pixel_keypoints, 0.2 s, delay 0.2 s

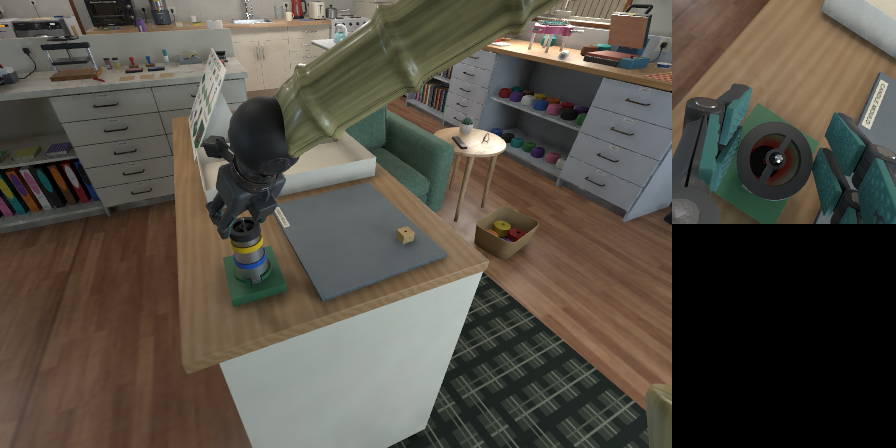R -169 -15 574, -39 37 84, 76 -39 52, 59. Camera 476, 0 -80 -60

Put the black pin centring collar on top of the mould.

R415434496379499491425469501
